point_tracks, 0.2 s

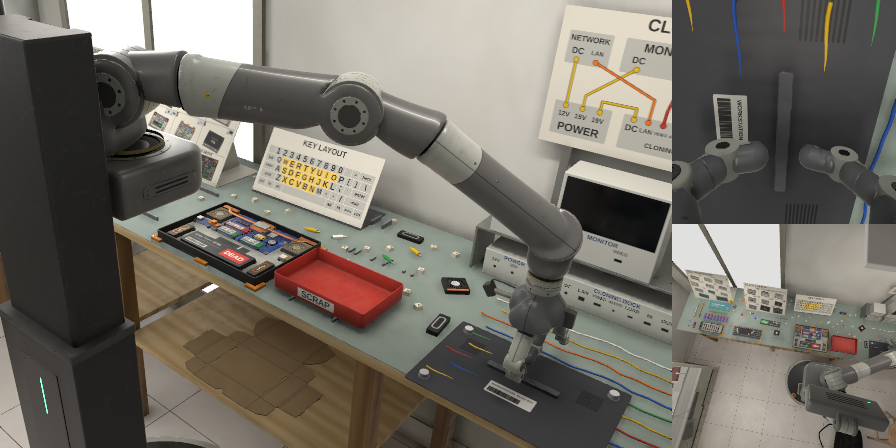R 351 266 1152, -4 89 45, 61 -33 72, 26, tips 0 -26 158, 30 125 157, 0 23 160, -30 121 160. Base. Camera 768, 6 -89 -45
0: (535.4, 312.8, 1.097)
1: (518.2, 372.0, 1.135)
2: (527.9, 359.7, 1.168)
3: (0.000, -0.026, 0.158)
4: (0.030, 0.125, 0.157)
5: (0.000, 0.023, 0.160)
6: (-0.030, 0.121, 0.160)
base: (0.000, 0.000, 0.000)

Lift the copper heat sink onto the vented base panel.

0: (528.8, 297.0, 1.099)
1: (512.2, 356.1, 1.138)
2: (521.2, 345.3, 1.168)
3: (0.000, -0.024, 0.157)
4: (0.030, 0.124, 0.158)
5: (0.000, 0.019, 0.158)
6: (-0.030, 0.124, 0.158)
